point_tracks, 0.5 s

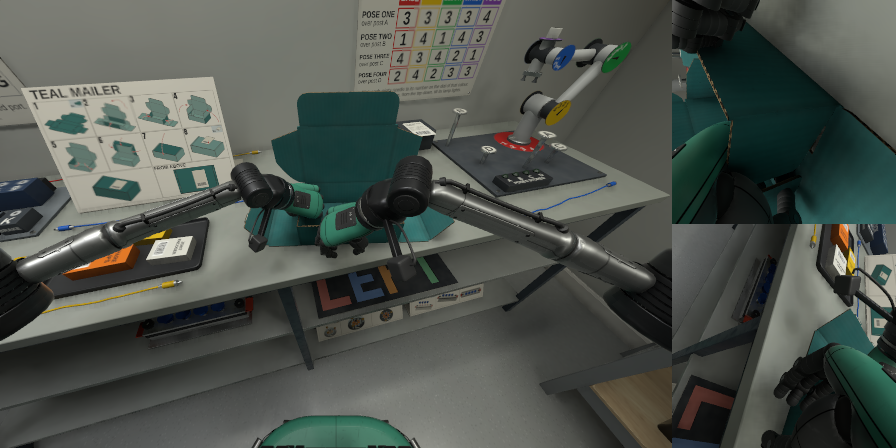R 18 56 467, 14 45 88, -99 5 13, 32, tips 15 23 125, 21 70 126, 4 71 125, -12 71 122, -27 73 109. L -83 -32 598, -19 4 98, -98 -12 -18, 0, tips 18 -35 106, 20 -50 107, 6 -46 63, -11 -44 56, -22 -42 51. Base. Head 0 36. Camera 415, 0 -70 -71
0: (336.1, 224.7, 0.361)
1: (356.2, 249.7, 0.464)
2: (331.3, 250.5, 0.470)
3: (0.015, 0.023, 0.125)
4: (0.021, 0.070, 0.126)
5: (0.004, 0.071, 0.125)
6: (-0.012, 0.071, 0.122)
7: (-0.027, 0.073, 0.109)
10: (307.1, 205.8, 0.481)
11: (300.3, 210.6, 0.597)
12: (307.8, 211.5, 0.600)
13: (0.018, -0.035, 0.106)
14: (0.020, -0.050, 0.107)
15: (0.006, -0.046, 0.063)
16: (-0.011, -0.044, 0.056)
17: (-0.022, -0.042, 0.051)
base: (0.000, 0.000, 0.000)
head: (0.000, 0.622)

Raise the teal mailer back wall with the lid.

0: (362.9, 190.0, 0.316)
1: (376.9, 226.6, 0.419)
2: (349.2, 227.4, 0.425)
7: (-0.028, 0.073, 0.109)
10: (306.9, 211.0, 0.483)
11: (300.4, 211.7, 0.599)
12: (307.9, 212.4, 0.603)
13: (0.021, -0.055, 0.093)
14: (0.022, -0.040, 0.101)
15: (0.007, -0.045, 0.062)
16: (-0.011, -0.043, 0.056)
17: (-0.021, -0.042, 0.051)
